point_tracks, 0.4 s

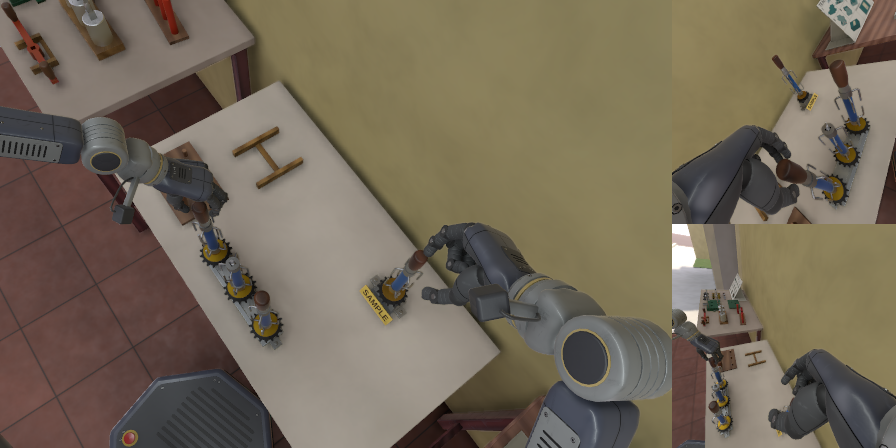R 118 57 593, -52 28 81, 12 -91 39, 24, tips 15 20 124, 15 74 125, 7 43 74, -10 40 66, -22 39 60. L -270 -31 949, -11 38 92, -99 2 -12, 37, tips 15 -21 124, 24 -73 126, 7 -73 125, -10 -40 66, -21 -39 60. Base. Camera 1946, 10 -38 -92
0: (509.7, 246.0, 0.496)
1: (429.9, 286.8, 0.585)
2: (431.3, 253.1, 0.602)
3: (0.015, 0.020, 0.124)
4: (0.015, 0.074, 0.125)
5: (0.007, 0.043, 0.074)
6: (-0.010, 0.040, 0.066)
7: (-0.022, 0.039, 0.060)
10: (187.2, 179.0, 0.839)
11: (183.0, 207.3, 0.946)
12: (212.7, 206.9, 0.953)
13: (0.015, -0.021, 0.124)
14: (0.024, -0.073, 0.126)
15: (0.007, -0.073, 0.125)
16: (-0.010, -0.040, 0.066)
17: (-0.021, -0.039, 0.060)
base: (0.000, 0.000, 0.000)

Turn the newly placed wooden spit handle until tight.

0: (509.6, 246.7, 0.496)
1: (429.7, 287.3, 0.584)
2: (431.2, 253.4, 0.601)
4: (0.015, 0.073, 0.125)
5: (0.006, 0.044, 0.073)
7: (-0.021, 0.039, 0.059)
10: (187.4, 179.4, 0.838)
11: (184.1, 213.0, 0.941)
12: (212.4, 203.0, 0.955)
13: (0.015, -0.020, 0.124)
15: (0.007, -0.072, 0.125)
17: (-0.021, -0.039, 0.059)
base: (0.000, 0.000, -0.001)
